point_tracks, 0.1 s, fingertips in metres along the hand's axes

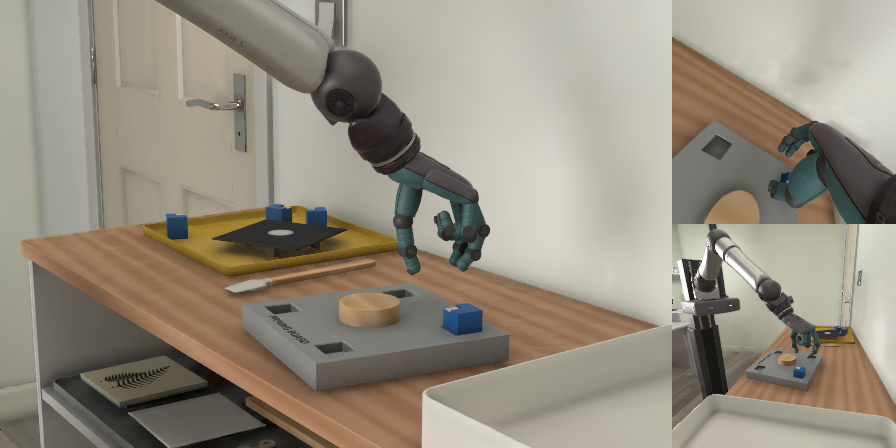R 115 41 1274, 2 97 22, 93 -11 35, 42, tips 15 18 124, 23 75 125, 6 76 125, -10 40 66, -21 39 60. Base. Camera 419, 0 -98 -22
0: (435.3, 155.1, 1.247)
1: (411.3, 261.8, 1.263)
2: (460.0, 255.5, 1.285)
3 thumb: (0.015, 0.018, 0.124)
4 index: (0.023, 0.075, 0.125)
5 middle: (0.006, 0.076, 0.125)
6 ring: (-0.010, 0.040, 0.066)
7 little: (-0.021, 0.039, 0.060)
base: (0.000, 0.000, 0.000)

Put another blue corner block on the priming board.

0: (401.2, 145.6, 1.309)
1: (378.1, 247.2, 1.326)
2: (426.1, 241.8, 1.346)
7 little: (-0.021, 0.040, 0.059)
